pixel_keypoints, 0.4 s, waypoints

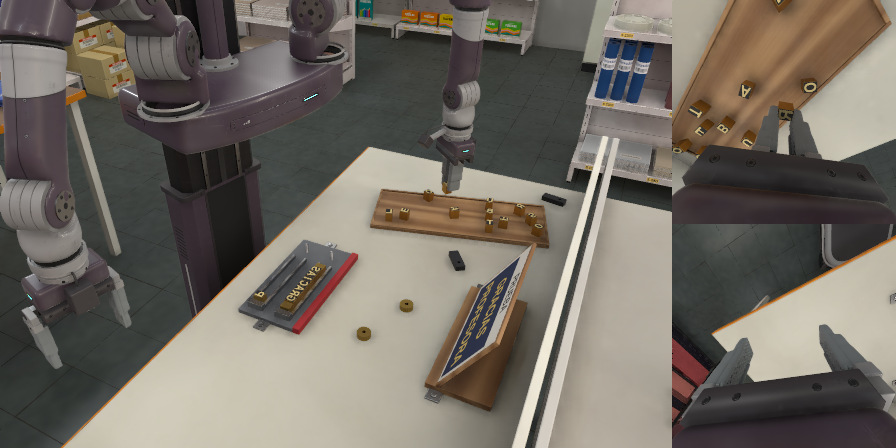R -351 159 798, 2 82 57, 69 -43 59, 94. L 275 -99 1347, 1 82 57, -31 -54 79, 19. Base. Camera 751, -2 -82 -57

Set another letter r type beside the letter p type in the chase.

R229568500 L594380462587447459592453470 B500500500
